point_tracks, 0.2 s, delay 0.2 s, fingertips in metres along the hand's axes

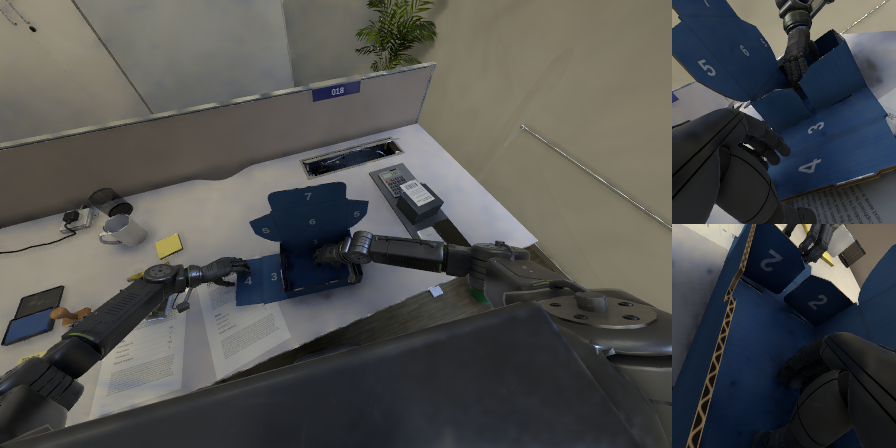R -26 139 754, 1 48 88, -98 -19 11, 50, tips 12 8 104, 18 70 105, 3 70 105, -11 71 102, -23 73 92. L -307 172 716, 38 43 82, -77 63 2, 50, tips 12 -7 104, 18 -70 105, 3 -70 105, -10 -71 102, -24 -72 92. Base. Camera 1459, 0 -56 -83
0: (325.7, 251.1, 0.649)
1: (337.4, 266.4, 0.750)
2: (317.3, 262.1, 0.758)
3 thumb: (0.012, 0.008, 0.104)
4 index: (0.018, 0.070, 0.105)
5 middle: (0.003, 0.070, 0.105)
6 ring: (-0.011, 0.071, 0.102)
7 little: (-0.023, 0.073, 0.092)
10: (207.1, 266.6, 0.618)
11: (230.5, 283.8, 0.717)
12: (247.3, 270.0, 0.715)
13 thumb: (0.012, -0.007, 0.104)
14 index: (0.018, -0.070, 0.105)
15 middle: (0.003, -0.070, 0.105)
16 ring: (-0.010, -0.071, 0.102)
17 little: (-0.024, -0.072, 0.092)
base: (0.000, 0.000, 0.000)

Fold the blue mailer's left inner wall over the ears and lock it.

0: (325.6, 251.8, 0.654)
1: (337.8, 266.9, 0.754)
2: (317.6, 262.7, 0.763)
3 thumb: (0.013, 0.008, 0.104)
4 index: (0.018, 0.073, 0.106)
7 little: (-0.024, 0.072, 0.092)
10: (214.6, 259.5, 0.591)
11: (238.0, 278.4, 0.690)
12: (255.3, 263.9, 0.688)
13 thumb: (0.013, -0.008, 0.104)
14 index: (0.018, -0.071, 0.105)
16 ring: (-0.010, -0.070, 0.102)
